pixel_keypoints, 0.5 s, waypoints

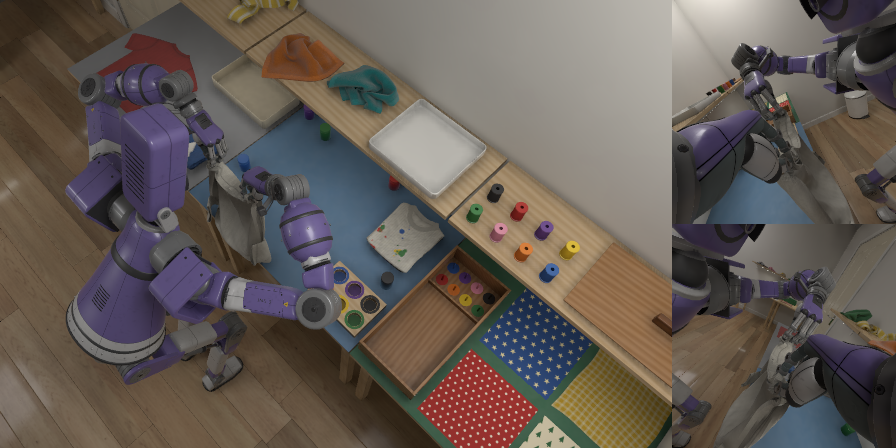R -233 -76 1485, -26 41 87, -61 -77 18, 0, tips 19 44 122, 27 58 126, 3 57 126, -13 50 121. L -354 -184 1540, 3 67 74, -76 -47 46, 0, tips 18 -45 121, 25 -58 126, 4 -54 124, -13 -51 122. Base. Camera 2353, 1 -47 -88

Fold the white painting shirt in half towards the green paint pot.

R443417546441449546437442546t500524487i493480492m502490495r500500500 L390347544397390546403396544t501478488i495519492m501507496r500499500 B500500500
